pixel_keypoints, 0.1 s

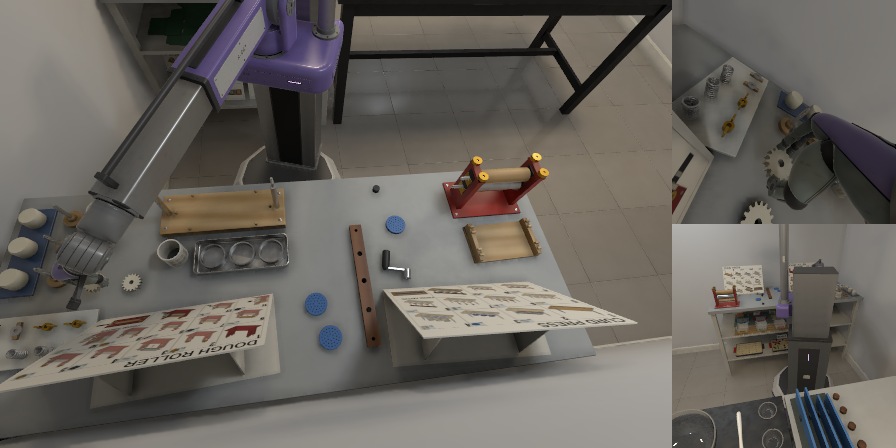R -588 139 759, -5 44 90, -99 -15 1, 35, tips 15 21 121, 24 71 123, 7 72 122, -8 29 65, -17 31 56. Base. Camera 1705, 7 -43 -90

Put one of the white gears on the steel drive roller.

R225557452274583457258582459t502516496i499489498m500493498r500500498l501500501 B500500500
